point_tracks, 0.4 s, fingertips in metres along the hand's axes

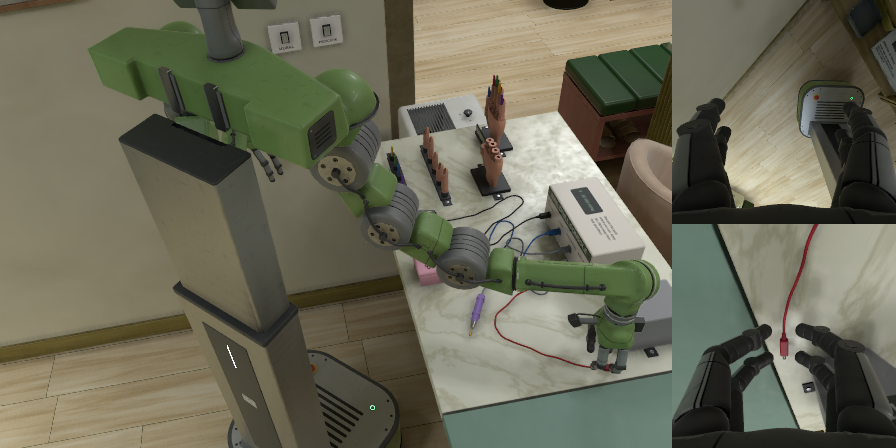R 568 283 1316, 9 71 70, 11 -71 70, 26, tips 18 -21 147, 18 21 147, -18 21 146, -18 -21 146. L -233 -170 1824, 11 71 70, 79 36 -49, 126, tips 18 74 147, 18 -74 147, -18 -74 147, -18 74 147. Base. Camera 1227, -11 -71 -70
0: (614.1, 322.3, 1.231)
1: (603.0, 364.9, 1.300)
2: (599.0, 346.5, 1.332)
3 thumb: (0.018, -0.021, 0.147)
4 index: (0.018, 0.021, 0.147)
5 middle: (-0.018, 0.021, 0.146)
6 ring: (-0.018, -0.021, 0.146)
10: (247.8, 132.4, 1.740)
11: (274.5, 173.3, 1.788)
12: (238.4, 157.8, 1.859)
13 thumb: (0.018, 0.074, 0.147)
14 index: (0.018, -0.074, 0.147)
15 middle: (-0.018, -0.074, 0.147)
16 ring: (-0.018, 0.074, 0.147)
base: (0.000, 0.000, 0.000)

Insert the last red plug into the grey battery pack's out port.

0: (612.0, 331.2, 1.250)
1: (601.0, 372.7, 1.318)
2: (597.3, 354.4, 1.350)
3 thumb: (0.018, -0.020, 0.147)
5 middle: (-0.018, 0.021, 0.147)
6 ring: (-0.018, -0.022, 0.146)
10: (247.8, 132.4, 1.740)
11: (274.6, 173.3, 1.788)
12: (238.5, 157.8, 1.859)
